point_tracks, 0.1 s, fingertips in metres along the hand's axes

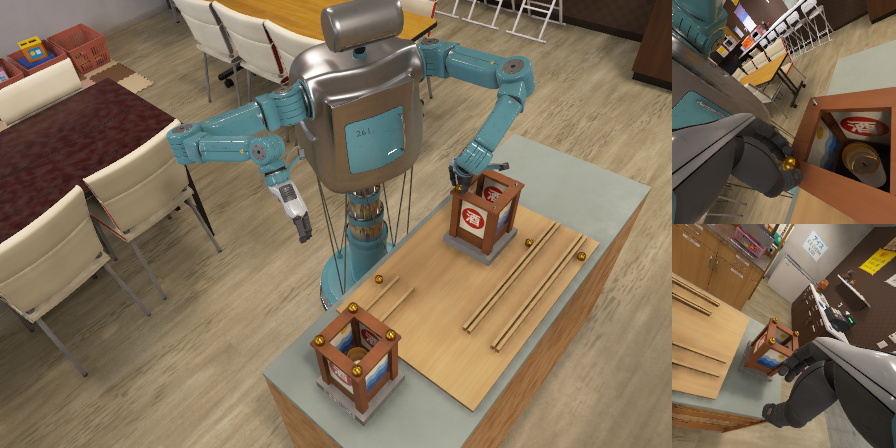R -91 12 1304, 10 68 72, 42 63 -65, 46, tips 15 16 124, 21 77 125, 5 77 125. L 365 -110 1500, 10 68 72, 20 70 -69, 24, tips 19 -29 123, 23 -65 124, 7 -70 125. Base. Camera 2101, -10 -68 -73
0: (292.3, 194.0, 1.217)
1: (295.1, 219.8, 1.326)
2: (304.6, 236.1, 1.283)
3 thumb: (0.015, 0.016, 0.124)
4 index: (0.021, 0.077, 0.125)
5 middle: (0.005, 0.077, 0.125)
10: (461.9, 153.8, 1.413)
11: (461.5, 190.4, 1.485)
12: (456.1, 180.9, 1.515)
13 thumb: (0.019, -0.029, 0.123)
14 index: (0.023, -0.065, 0.124)
15 middle: (0.007, -0.070, 0.125)
base: (0.000, 0.000, 0.000)

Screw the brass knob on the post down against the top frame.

0: (292.2, 193.9, 1.217)
1: (295.0, 219.6, 1.325)
2: (304.5, 236.0, 1.282)
10: (462.0, 153.9, 1.412)
11: (465.8, 189.9, 1.484)
12: (451.9, 181.3, 1.515)
13 thumb: (0.015, -0.023, 0.124)
14 index: (0.024, -0.070, 0.125)
15 middle: (0.007, -0.071, 0.125)
